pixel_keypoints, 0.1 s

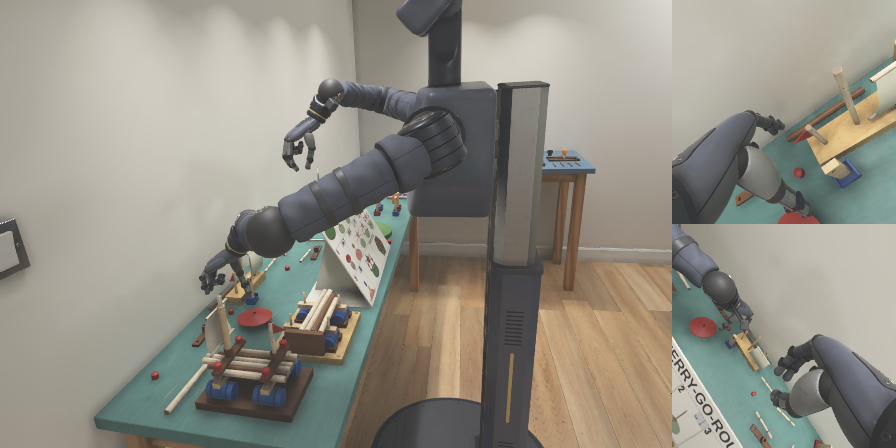R -99 -168 1297, 7 94 33, -98 14 -17, 18, tips 14 30 125, 24 63 125, 7 63 125, -10 40 66, -21 39 60. L -293 178 1225, 9 94 33, 96 1 -27, 96, tips 15 12 123, 24 -106 124, 7 -106 126, -10 -41 66, -21 -39 59. Base. Camera 620, -7 -94 -33

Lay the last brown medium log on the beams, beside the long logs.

R461349500473410501457413499t500500500i500500500m500500500r500500500l500500500 L383540507408602509371598507t500499500i500500500m500500500l500500500 B500500500
